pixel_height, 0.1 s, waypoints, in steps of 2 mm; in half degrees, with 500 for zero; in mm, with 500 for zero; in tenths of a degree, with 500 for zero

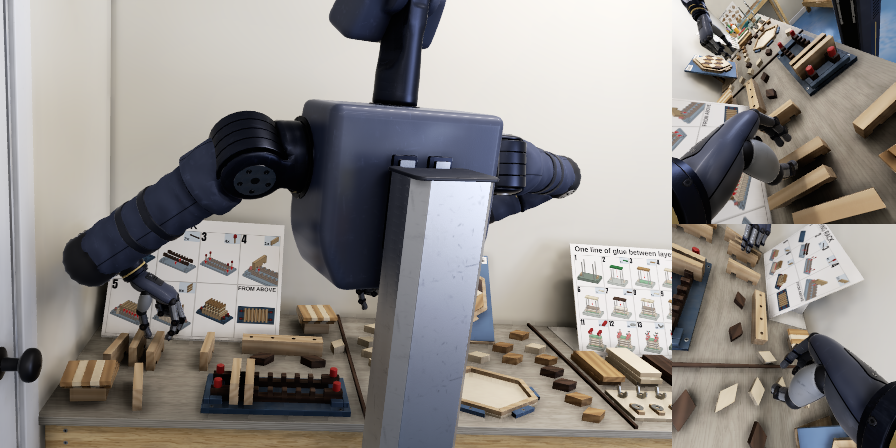R 133 499 1361, 0 100 0, -91 0 40, 15, tips 15 26 124, 15 68 126, 6 43 74, -10 40 66, -21 39 59. L -343 566 1262, 0 100 0, -100 0 -6, 30, tips 15 -24 124, 24 -69 125, 6 -69 125, -10 -40 66, -21 -39 60. Base. Camera 1491, 2 22 98, 100 -9 0

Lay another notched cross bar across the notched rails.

R372305496500500500499t500500500i500500500m500500500r500499499l500500499 L157334460500500500499t500500500i500500500m500500500r500500499l500500500
